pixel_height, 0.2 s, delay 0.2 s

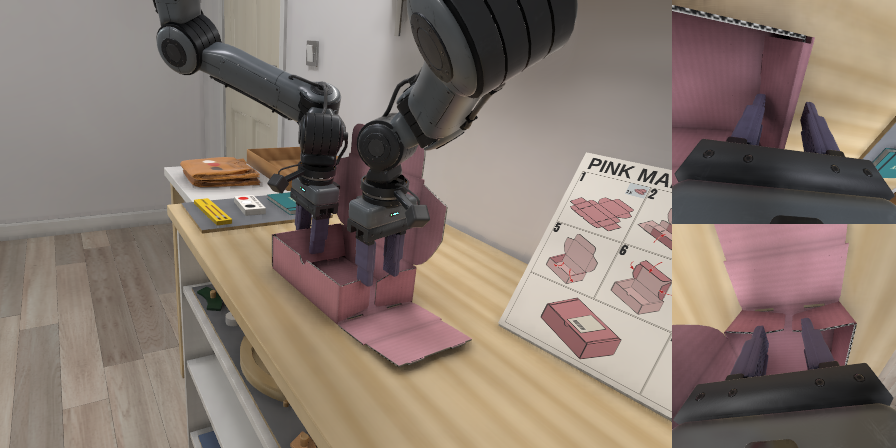R 86 331 713, 3 100 9, -80 8 -59, 43. L -30 357 892, -6 99 9, -54 -10 84, 46. Base. Camera 402, 2 34 94, 100 -6 0

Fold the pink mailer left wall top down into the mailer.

R376282055499500499505 L310238044504542490537 B500500500
